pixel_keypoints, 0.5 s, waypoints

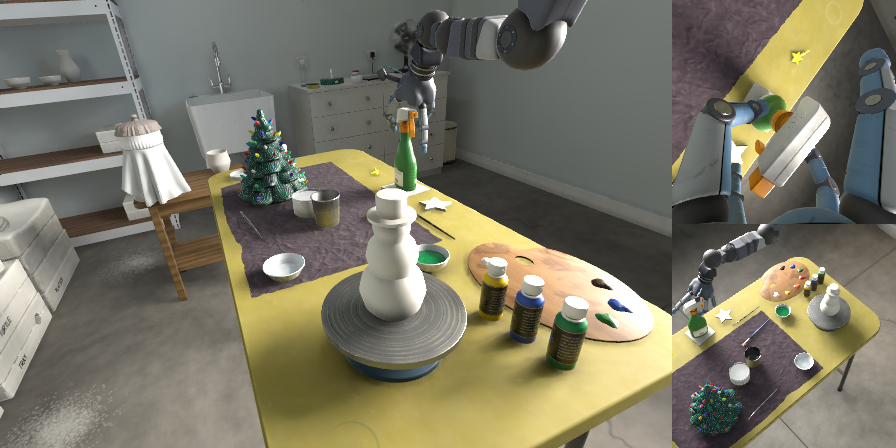R 187 -264 962, -8 58 81, 95 -22 24, 54, tips 0 -34 147, 102 0 139, 0 36 146, -101 0 139. Camera 1153, -8 -89 -45

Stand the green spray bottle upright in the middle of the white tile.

R585262453554332453591322463t500484500i512500491m500516500r487500490
